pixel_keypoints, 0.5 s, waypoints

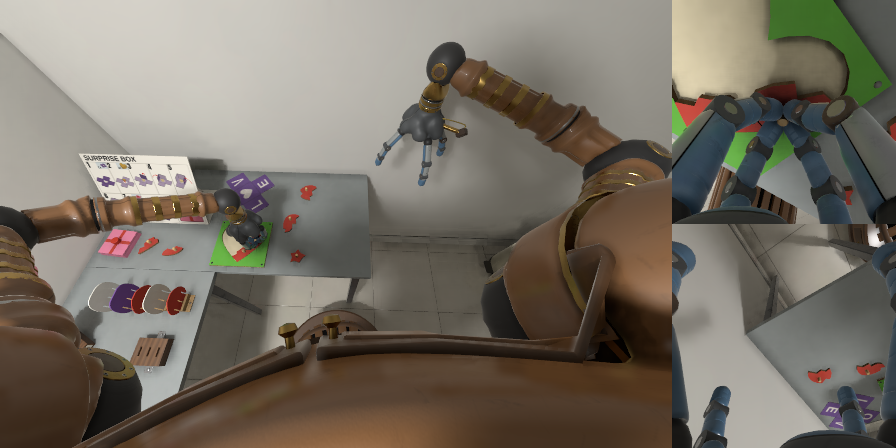R 251 -230 762, 0 48 87, -98 17 -10, 195, tips 0 -110 179, 109 0 179, 0 109 179, -109 0 179. L -339 66 940, 0 48 88, 4 -88 48, 8, tips 0 13 179, 15 0 179, 0 -14 179, -13 0 179. Base. Camera 1686, 0 -48 -88

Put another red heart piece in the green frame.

R584352501602391501542405501t500500500m500500500r500500500 L409502501420516504418528498t500509500i508500500m500493500r492500500 B500501500
